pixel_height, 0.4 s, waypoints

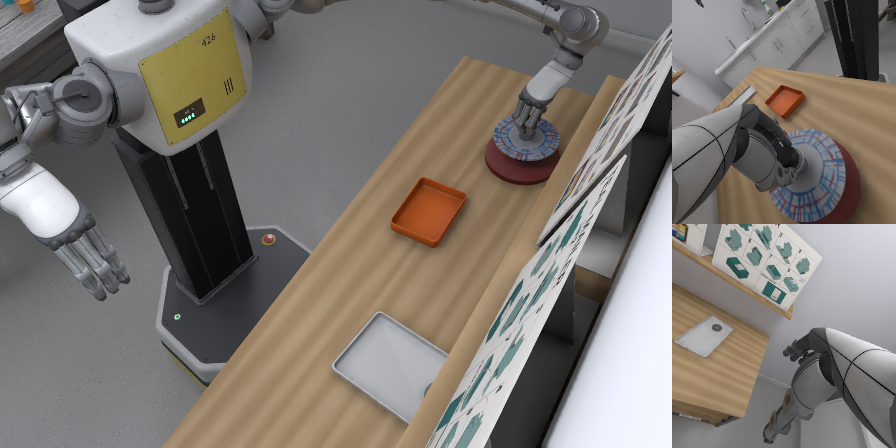R -379 691 511, 0 100 0, 73 0 -68, 104, tips 9 -10 133, 25 112 135, 7 113 135, -11 113 131. L 371 1060 1114, 0 100 0, 77 0 63, 30, tips 15 -28 134, 25 -74 135, 7 -74 136, -11 -74 132. Base. Camera 1187, -6 78 62, 100 7 0

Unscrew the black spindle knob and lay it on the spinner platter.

R090254496500500500500 L529119126500429499482t503470489i498517494m499510496r500504500 B500500500
